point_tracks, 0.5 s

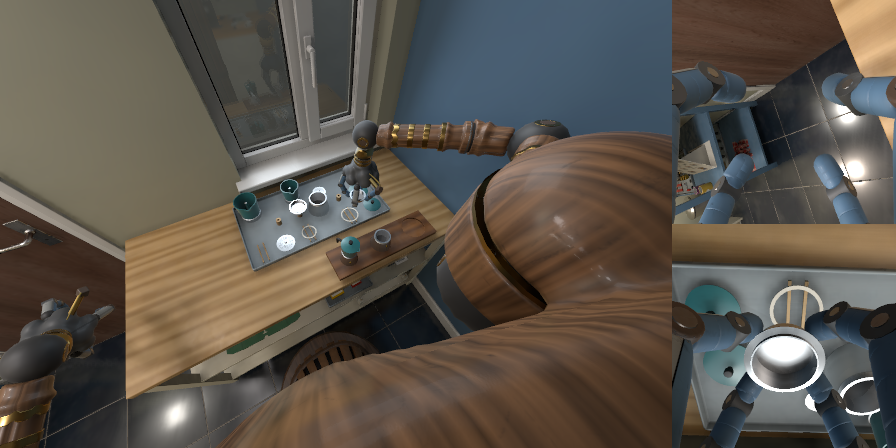R 89 -116 915, 0 54 84, -96 -23 14, 55, tips 0 -37 179, 37 0 179, 0 37 179, -37 0 179. L -760 292 650, -63 12 77, 67 -41 62, 90, tips 0 55 179, 54 0 179, 0 -55 179, -54 0 179. Base. Head -29 57. Camera 859, 0 -55 -84
0: (359.7, 173.1, 0.814)
1: (365.9, 196.4, 0.910)
2: (348.0, 192.6, 0.920)
3: (0.000, -0.037, 0.179)
4: (0.037, 0.000, 0.179)
5: (0.000, 0.037, 0.179)
6: (-0.037, 0.000, 0.179)
10: (60.4, 334.5, 0.558)
11: (98.0, 311.2, 0.683)
12: (45.2, 337.4, 0.616)
13: (0.000, 0.055, 0.179)
14: (0.054, 0.000, 0.179)
15: (0.000, -0.055, 0.179)
16: (-0.054, 0.000, 0.179)
base: (0.000, 0.000, 0.000)
head: (-0.500, 0.986)

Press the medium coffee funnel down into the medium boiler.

0: (381.3, 189.9, 0.752)
1: (385.5, 213.2, 0.847)
2: (366.3, 209.0, 0.858)
5: (0.000, 0.036, 0.179)
10: (60.3, 334.4, 0.558)
11: (98.1, 311.2, 0.684)
12: (45.2, 337.4, 0.616)
14: (0.054, 0.000, 0.178)
15: (0.000, -0.054, 0.179)
16: (-0.054, 0.000, 0.178)
